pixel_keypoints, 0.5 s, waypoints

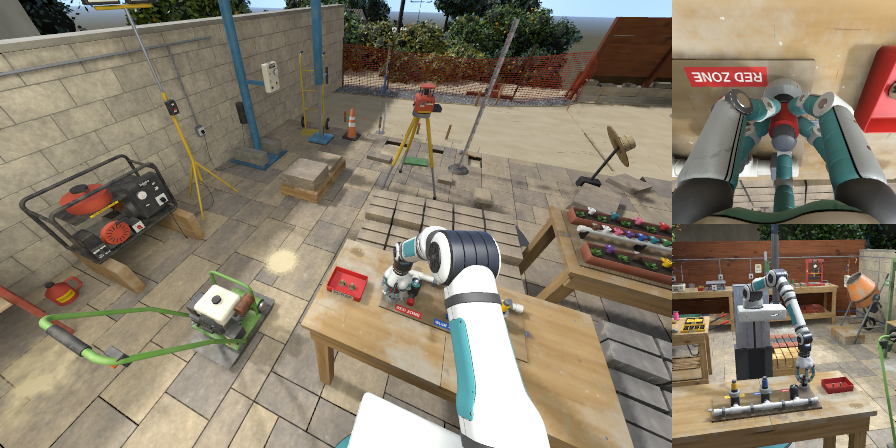R 241 280 1033, 0 72 69, -22 -67 70, 23, tips 0 -20 145, 19 -5 146, 11 16 145, -11 16 145, -18 -7 146. Base. Camera 981, 0 -72 -69

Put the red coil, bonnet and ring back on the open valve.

R581544449576577458572569449t500518489i473507482m484478482r515478482l526509482
